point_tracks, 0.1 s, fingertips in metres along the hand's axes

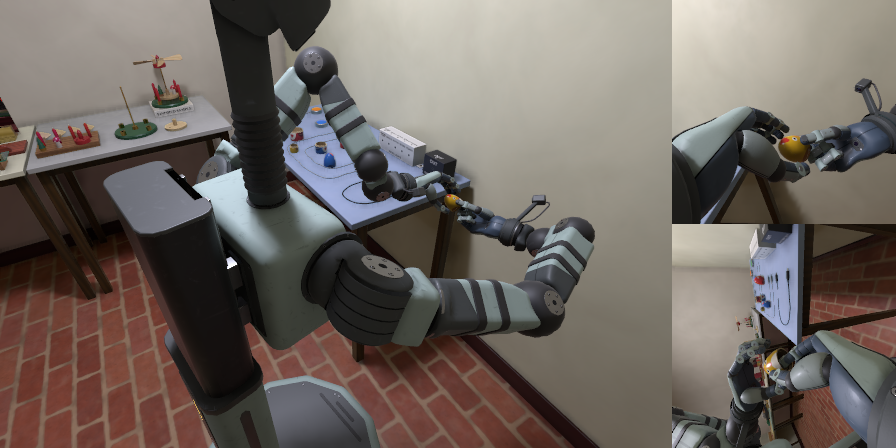R 293 -49 876, -83 -55 -6, -17 16 97, 0, tips 12 34 104, 14 45 105, 5 38 53, -8 36 47. L 277 -58 886, 75 60 29, -49 79 -36, 49, tips 13 -9 105, 18 -71 106, 4 -71 105, -10 -71 102. Base. Camera 1416, -3 -81 -59
0: (498.0, 230.3, 0.884)
1: (459.7, 201.7, 0.867)
2: (455.5, 203.5, 0.886)
3 thumb: (0.012, 0.034, 0.104)
4 index: (0.014, 0.045, 0.105)
5 middle: (0.005, 0.038, 0.053)
6 ring: (-0.008, 0.036, 0.047)
10: (415.5, 167.1, 0.851)
11: (443.9, 210.2, 0.874)
12: (454.8, 188.0, 0.899)
13 thumb: (0.013, -0.009, 0.105)
14 index: (0.018, -0.071, 0.106)
15 middle: (0.004, -0.071, 0.105)
16 ring: (-0.010, -0.071, 0.102)
base: (0.000, 0.000, 0.000)

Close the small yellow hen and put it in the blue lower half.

0: (498.1, 230.3, 0.883)
1: (459.8, 201.7, 0.866)
2: (455.5, 203.5, 0.886)
3 thumb: (0.014, 0.042, 0.101)
4 index: (0.015, 0.037, 0.102)
10: (417.8, 167.9, 0.852)
11: (446.8, 209.4, 0.876)
12: (456.1, 190.2, 0.898)
13 thumb: (0.013, -0.013, 0.105)
14 index: (0.018, -0.067, 0.106)
15 middle: (0.004, -0.066, 0.105)
16 ring: (-0.010, -0.066, 0.102)
